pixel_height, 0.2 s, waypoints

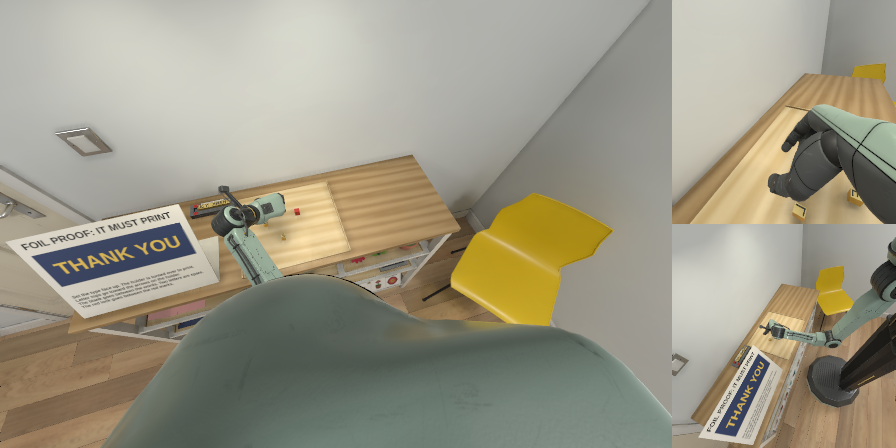R -255 712 528, -27 79 55, 91 3 42, 26, tips 20 25 148, 19 88 150, 8 52 89, -13 49 80. Base. Camera 791, 0 85 52, 100 0 0

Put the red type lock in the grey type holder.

R280204073499517499500t500500500i500499500m500500500r500500500 B500500500
